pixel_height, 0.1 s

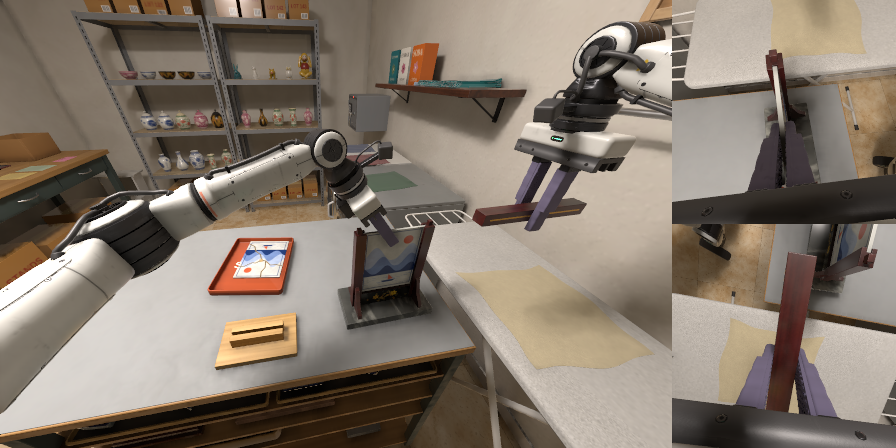R 369 232 370, 0 100 0, -20 0 98, 26. L 126 312 416, 56 82 12, 21 0 -98, 6. Base. Head 8 33. Camera 548, 0 55 84, 100 0 0

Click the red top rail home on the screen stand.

R525218316500500500474 L390238235500500500524 B500500500 E499500
